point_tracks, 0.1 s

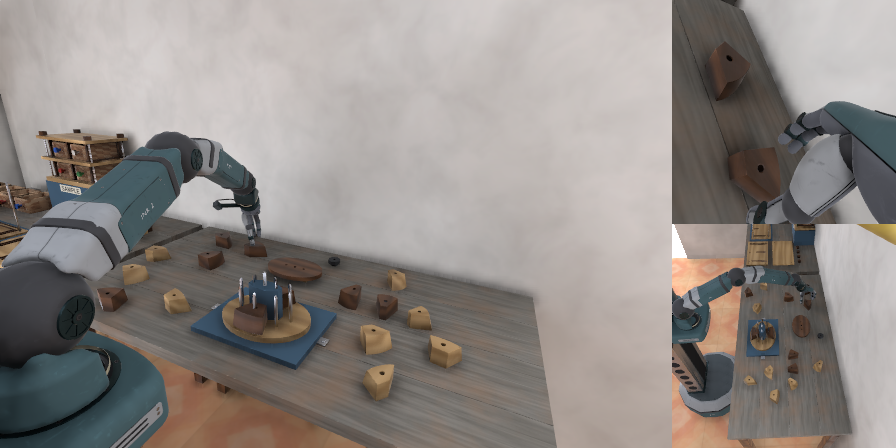R -275 44 1172, 9 95 30, -7 -29 95, 74, tips 15 2 124, 24 91 125, 6 91 126. Base. Camera 514, 3 -94 -34
0: (247.3, 201.7, 1.136)
1: (251.1, 240.9, 1.127)
2: (255.4, 231.7, 1.217)
3: (0.015, 0.002, 0.124)
4: (0.024, 0.091, 0.125)
5: (0.006, 0.091, 0.126)
base: (0.000, 0.000, 0.000)

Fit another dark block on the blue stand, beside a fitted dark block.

0: (247.3, 203.7, 1.144)
1: (249.7, 242.8, 1.140)
2: (255.2, 232.4, 1.229)
3: (0.015, 0.003, 0.125)
5: (0.006, 0.092, 0.125)
